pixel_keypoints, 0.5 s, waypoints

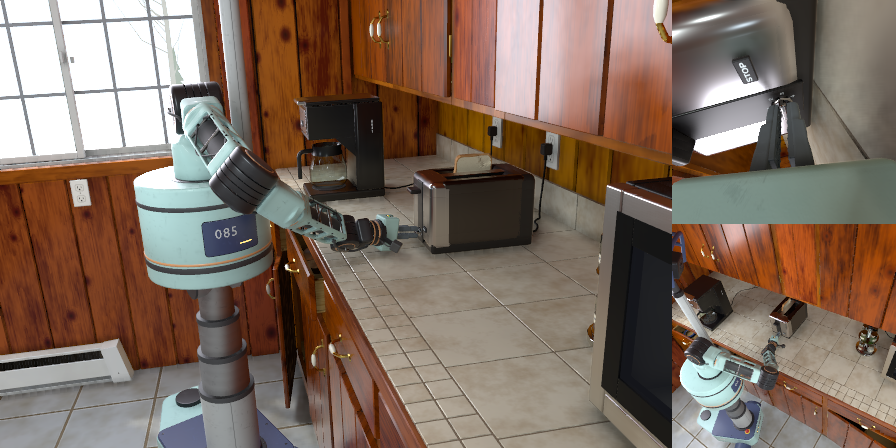R 224 21 1590, 90 -1 44, -11 96 25, 7. Camera 546, -5 -95 -30

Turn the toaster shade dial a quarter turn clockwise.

R543510500583499497581521501
